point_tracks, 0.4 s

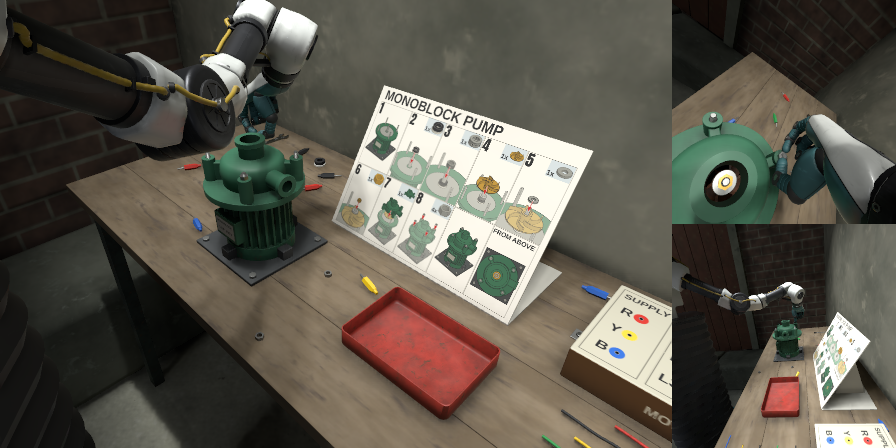R -149 -166 951, 1 87 49, -67 -36 65, 3, tips 19 34 106, 20 58 107, 7 44 63, -10 42 57, -22 41 52. Base. Camera 592, -1 -82 -57
0: (253.0, 75.3, 0.893)
1: (262.1, 139.3, 0.944)
2: (255.6, 136.6, 0.959)
3: (0.019, 0.034, 0.106)
4: (0.020, 0.058, 0.107)
5: (0.007, 0.044, 0.063)
6: (-0.010, 0.042, 0.057)
7: (-0.022, 0.041, 0.052)
base: (0.000, 0.000, 0.000)

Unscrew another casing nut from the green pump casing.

0: (253.6, 76.4, 0.892)
1: (257.8, 141.5, 0.939)
2: (260.1, 136.6, 0.963)
3: (0.019, 0.030, 0.106)
4: (0.020, 0.062, 0.107)
5: (0.007, 0.044, 0.064)
6: (-0.009, 0.041, 0.058)
7: (-0.022, 0.040, 0.053)
